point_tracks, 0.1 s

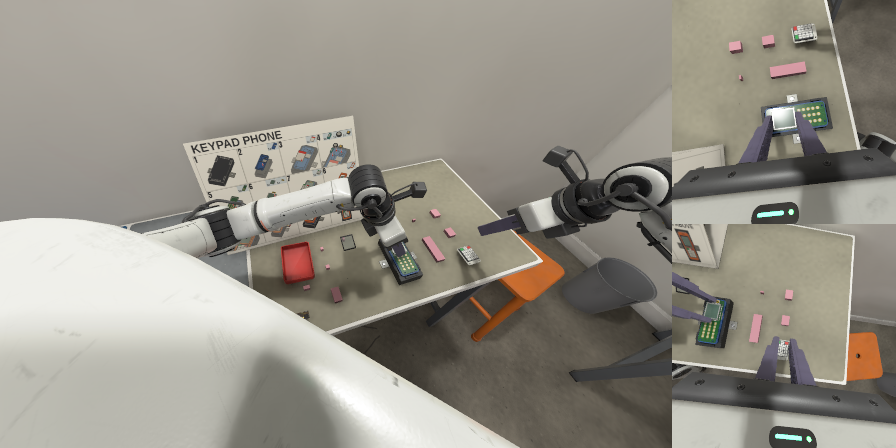R 368 11 536, -13 24 96, 95 -24 19, 18. L 161 54 600, 41 46 79, 29 75 -59, 41. Base. Head 28 52. Camera 558, 0 -62 -79
0: (539.1, 213.6, 0.421)
1: (482.0, 229.5, 0.533)
2: (495.2, 225.7, 0.540)
10: (384.5, 222.3, 0.506)
11: (400.2, 252.7, 0.582)
12: (390.0, 234.2, 0.618)
base: (0.000, 0.000, 0.000)
head: (0.497, 0.907)

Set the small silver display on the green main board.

0: (539.1, 213.6, 0.421)
1: (481.9, 229.5, 0.533)
2: (495.1, 225.6, 0.540)
10: (384.6, 222.3, 0.506)
11: (401.7, 255.0, 0.578)
12: (388.9, 232.1, 0.623)
